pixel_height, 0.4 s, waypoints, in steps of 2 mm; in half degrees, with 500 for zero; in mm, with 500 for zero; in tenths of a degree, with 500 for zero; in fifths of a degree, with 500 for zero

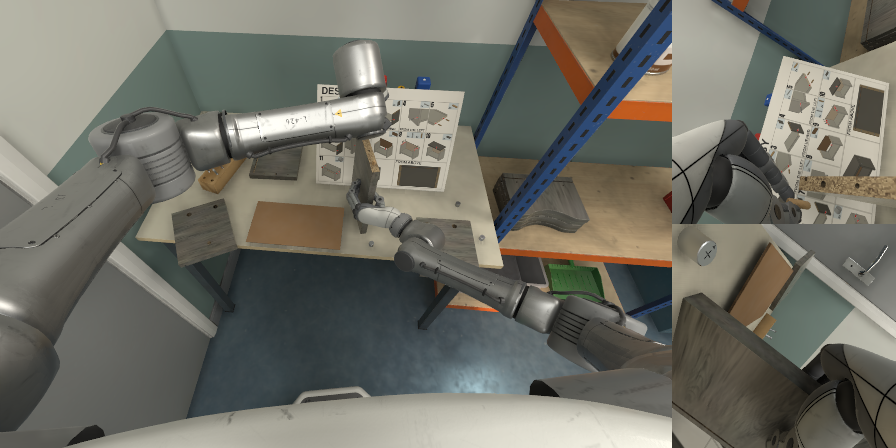R 71 657 559, -17 1 99, -99 0 -17, 11, tips 16 34 134, 25 61 135, 6 61 135, -12 61 131. L 50 471 607, -33 91 26, -64 -1 -77, 0, tips 17 -40 135, 18 -60 136, 7 -48 73, -11 -45 65. Base. Head -5 56. Camera 1586, 0 83 56, 100 0 0

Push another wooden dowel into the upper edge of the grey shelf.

R361188464501500501490t502555465i494466480m500483491r500493497 L366121557501500500500t499495498i501505498m500500499r500500500 B500500500
